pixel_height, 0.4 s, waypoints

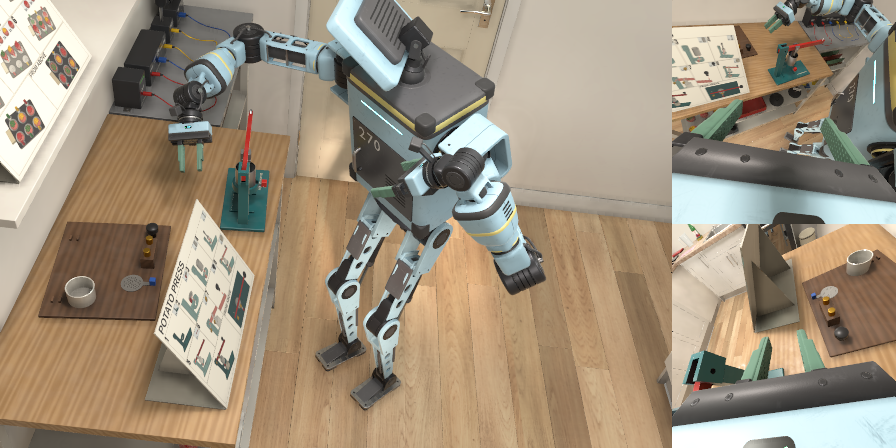R -264 1323 1541, 11 53 -84, -98 18 -2, 36. L 239 1088 1280, -59 63 51, 62 -5 79, 110. Base. Camera 1533, 7 70 72, 100 -10 0

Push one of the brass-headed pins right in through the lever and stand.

R159216142520546510500 L391178444 B500500500
